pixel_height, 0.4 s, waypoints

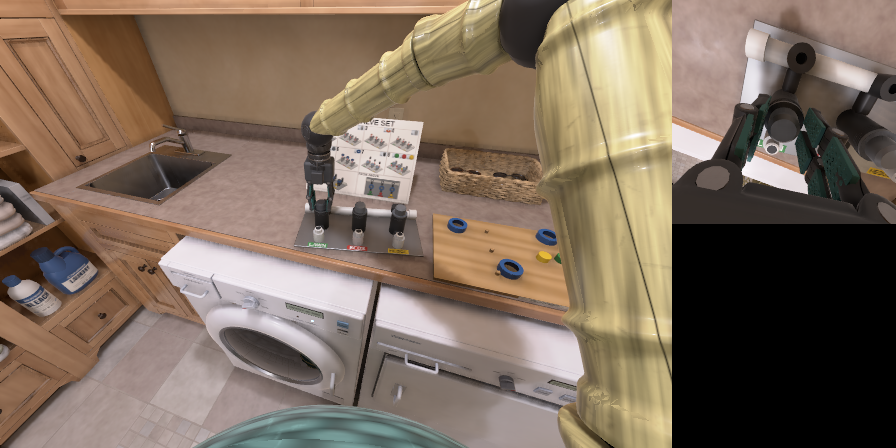R -48 452 641, -1 100 0, 99 1 -11, 42. Base. Camera 558, 0 65 76, 100 0 0

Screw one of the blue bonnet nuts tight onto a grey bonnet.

R323192144500497500500 B500500500
